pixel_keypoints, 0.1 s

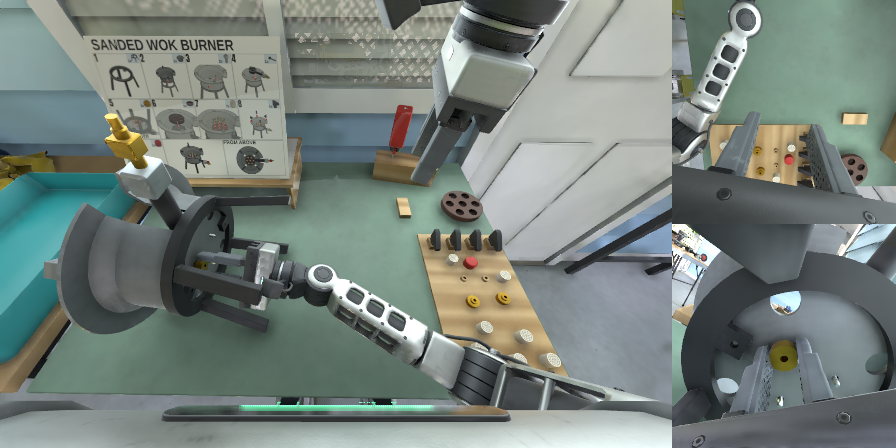R -233 74 398, -98 -19 -10, 20 -97 -16, 23. L 108 -81 280, -14 59 80, 22 -77 60, 44. Base. Head 0 52. Camera 497, 0 -62 -79

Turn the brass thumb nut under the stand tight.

R437577500367570483372553517 L650226502 B500500500 E501499
